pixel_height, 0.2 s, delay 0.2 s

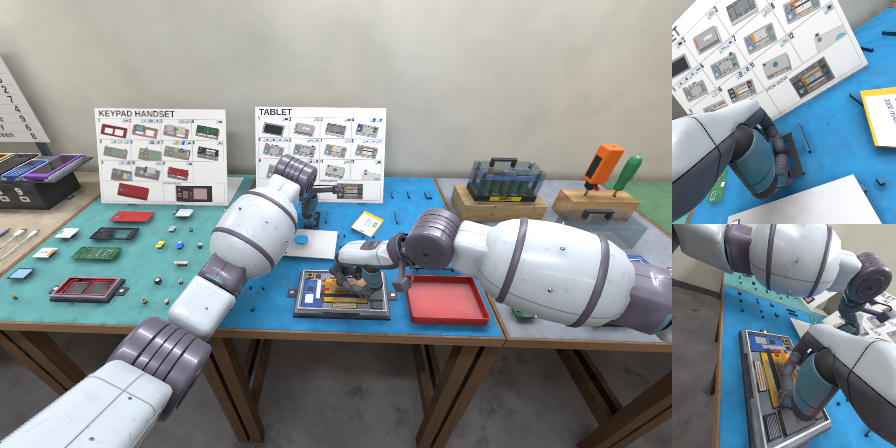R 33 542 469, -14 99 4, -79 -13 59, 0, tips 24 50 131, 28 64 134, 9 56 79. L -79 554 759, -1 100 5, 3 5 -100, 0, tips 24 -45 133, 27 -70 136, 9 -55 81. Base. Camera 556, 0 60 80, 100 0 0

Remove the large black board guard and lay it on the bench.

R349294000500500502500t501503500i501496498m500500501 L309219000500500500518t500515501i498487500m500500512 B500500500
